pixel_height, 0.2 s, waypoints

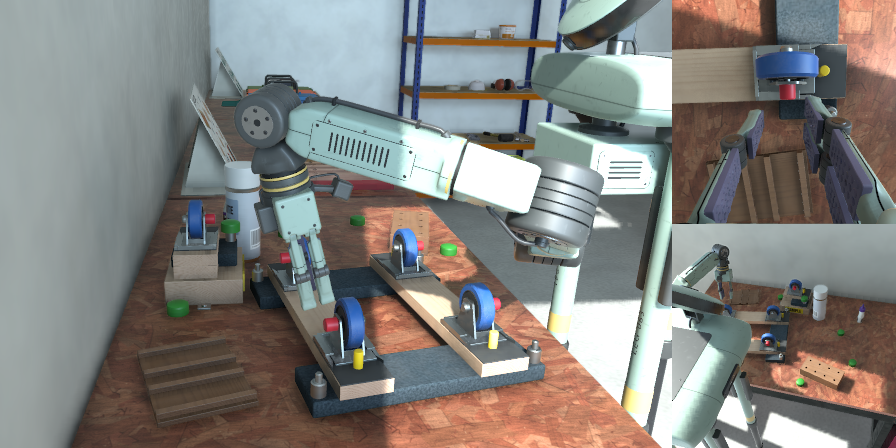R -24 359 817, 23 97 7, 28 0 -96, 38. Base. Camera 513, 1 31 95, 100 -3 0

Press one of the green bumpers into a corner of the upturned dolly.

R298266175499514502515 B499500500
